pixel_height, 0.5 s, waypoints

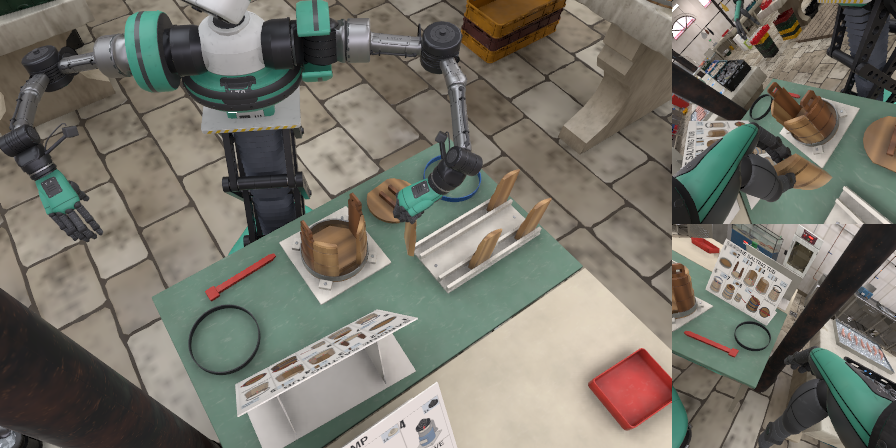R -629 988 680, 15 99 8, 48 0 -88, 96, tips 15 -12 123, 21 106 124, 4 106 125, -13 107 122, -28 104 102. L 152 1044 699, 5 100 0, 99 -5 16, 9, tips 15 -32 124, 24 -55 126, 6 -57 125, -10 -42 56, -22 -42 51. Base. Camera 1287, -3 84 54, 100 3 0

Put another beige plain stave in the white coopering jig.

R090214300500500500500t500500500 L377233221500577500491t502487496i498508497m499505498r500500500l501500500 B500500500
